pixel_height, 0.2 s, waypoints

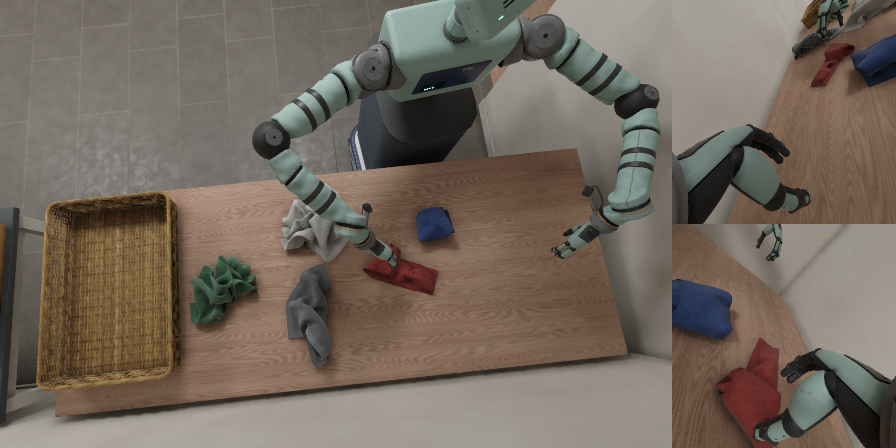R 124 1095 124, 9 99 -7, 79 -12 -60, 63, tips 12 2 105, 18 77 105, 4 78 105. L 627 1035 152, 0 100 0, 61 0 79, 46, tips 13 -10 105, 18 -69 106, 3 -69 106. Base. Camera 1186, -1 98 20, 100 1 0

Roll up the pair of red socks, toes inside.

R382256085498495497506t500496500i500504500m500504500 L560241151500500500501t500500500i500500500m500500500 B500500500
